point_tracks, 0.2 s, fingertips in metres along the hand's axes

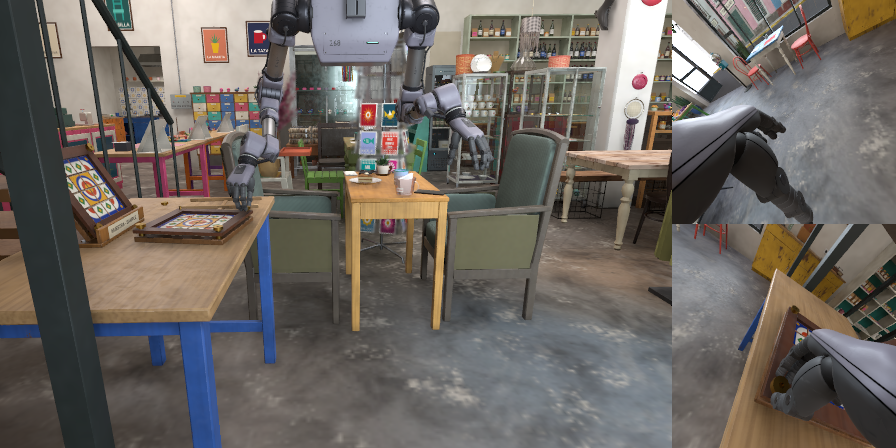R -301 -61 1439, 2 96 28, -28 27 -92, 20, tips 14 29 124, 22 64 125, 5 63 125, -12 42 56, -28 40 51. L 389 -184 1307, 1 96 27, -52 -23 82, 96, tips 15 12 123, 26 -105 124, 5 -106 125, -16 -106 122, -40 -102 103. Base. Camera 1162, -1 -96 -27
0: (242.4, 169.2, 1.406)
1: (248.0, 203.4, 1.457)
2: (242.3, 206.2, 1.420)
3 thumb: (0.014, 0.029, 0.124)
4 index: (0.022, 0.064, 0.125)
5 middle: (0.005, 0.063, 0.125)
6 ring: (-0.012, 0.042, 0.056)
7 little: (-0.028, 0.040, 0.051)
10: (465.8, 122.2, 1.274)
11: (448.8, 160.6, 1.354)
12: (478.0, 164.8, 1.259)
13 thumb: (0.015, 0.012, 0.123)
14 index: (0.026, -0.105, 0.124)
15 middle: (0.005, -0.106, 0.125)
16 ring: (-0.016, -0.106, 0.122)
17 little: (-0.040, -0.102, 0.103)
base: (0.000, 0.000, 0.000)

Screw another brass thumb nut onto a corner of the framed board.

0: (242.7, 169.2, 1.405)
1: (248.1, 204.2, 1.447)
2: (242.0, 205.6, 1.428)
3 thumb: (0.016, 0.042, 0.120)
4 index: (0.021, 0.058, 0.123)
5 middle: (0.005, 0.056, 0.122)
7 little: (-0.027, 0.039, 0.052)
10: (466.0, 122.1, 1.274)
11: (449.0, 160.6, 1.354)
12: (478.2, 164.8, 1.258)
